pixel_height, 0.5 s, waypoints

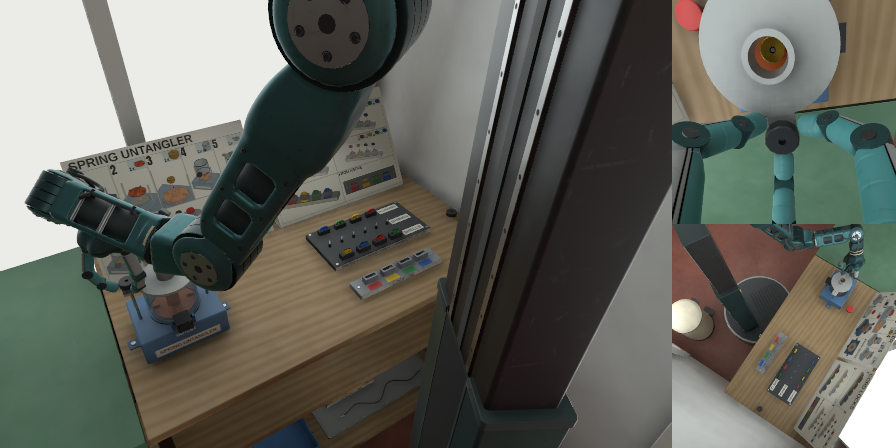R -386 594 615, 1 100 -1, -10 -1 -99, 31, tips 0 -25 151, 19 11 151, -21 12 152. Base. Camera 759, 0 60 80, 100 0 0

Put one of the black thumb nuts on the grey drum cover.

R126280165501388502504t500500500i503502501m498501501 B500500500
